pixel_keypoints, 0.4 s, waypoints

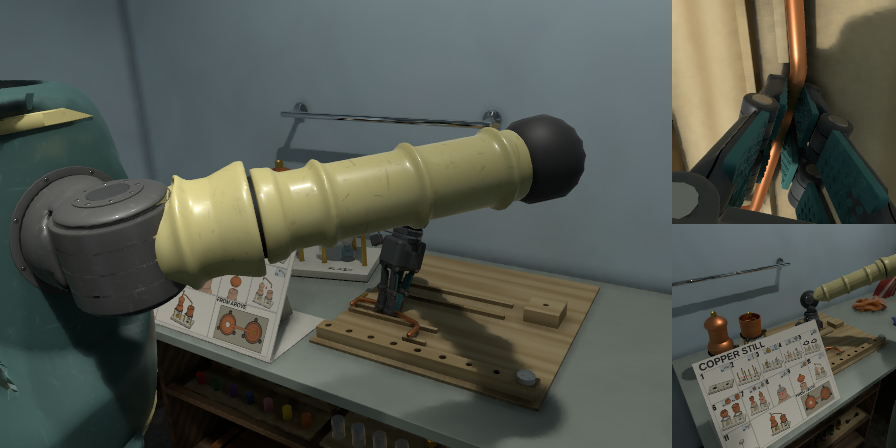R 115 173 1276, -23 96 14, 80 10 59, 9. Camera 1397, -6 -94 -34

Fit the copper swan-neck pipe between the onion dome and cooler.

R528456498522529535529524530
